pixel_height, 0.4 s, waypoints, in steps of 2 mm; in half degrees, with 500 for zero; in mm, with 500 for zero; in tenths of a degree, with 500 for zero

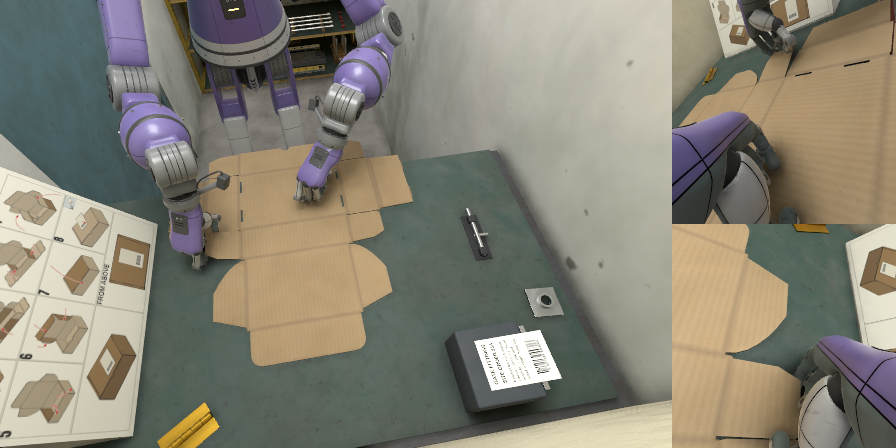R -287 686 384, 10 94 34, -25 35 -90, 28, tips 16 17 106, 16 76 107, 6 44 75, -10 40 66. L -69 695 522, 1 100 2, 59 -2 81, 27, tips 16 -17 106, 17 -74 106, 6 -44 75, -10 -41 66. Base. Camera 1557, -2 85 53, 100 3 0

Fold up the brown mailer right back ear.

R220231452498499501500t500500500i500500500m500500500r500499500 L315193427501500499503t501500500i498493505m499500500r500500500 B500500500
